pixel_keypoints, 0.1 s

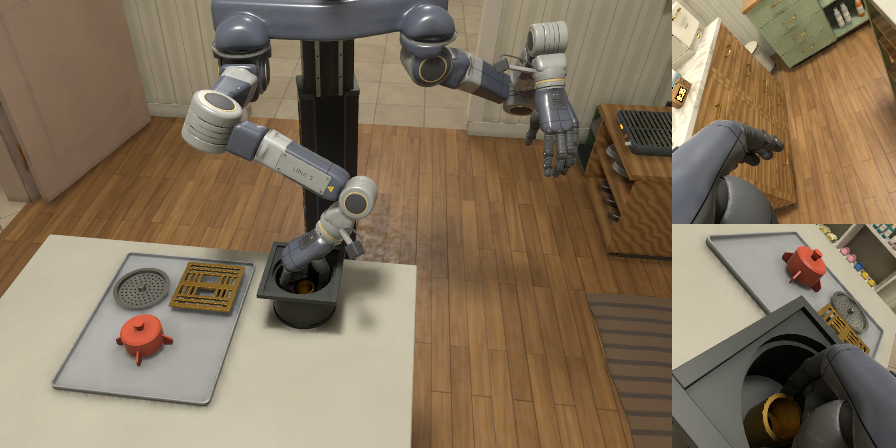R -64 133 1169, 1 77 64, -98 13 -13, 31, tips 16 15 124, 15 79 126, 6 44 65, -10 42 58, -22 41 52. L 432 -145 1218, 0 76 65, -13 -64 76, 96, tips 15 12 123, 21 -106 124, 4 -106 125, -13 -107 122, -28 -104 102. Base. Camera 904, -1 -76 -65

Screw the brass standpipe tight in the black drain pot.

R464530500478587507458604493t499500500i500500500m500499507r500499506l501499503 L715321500691375500712420500 B500500500
